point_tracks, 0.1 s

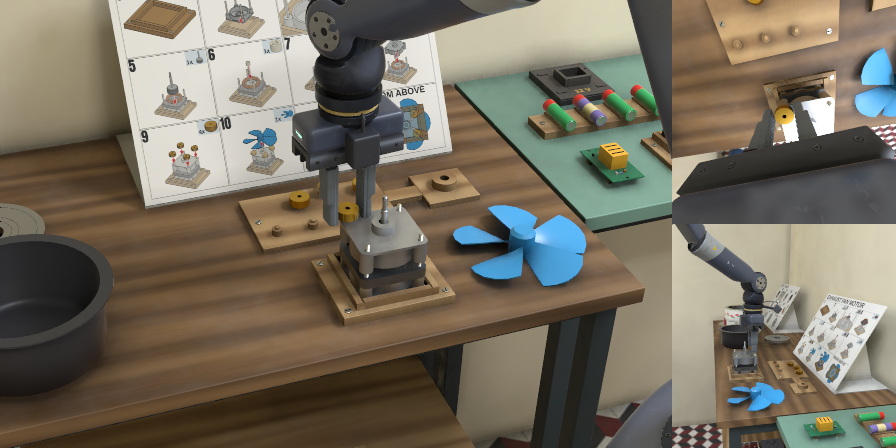R 12 -17 1237, -1 83 55, 91 -23 36, 29. Base. Camera 772, 1 -83 -56
0: (347.4, 111.3, 1.170)
1: (325.9, 212.8, 1.228)
2: (366.0, 202.7, 1.246)
base: (0.000, 0.000, 0.000)

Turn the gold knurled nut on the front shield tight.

0: (348.4, 111.5, 1.170)
1: (337.4, 207.3, 1.237)
2: (355.5, 208.1, 1.236)
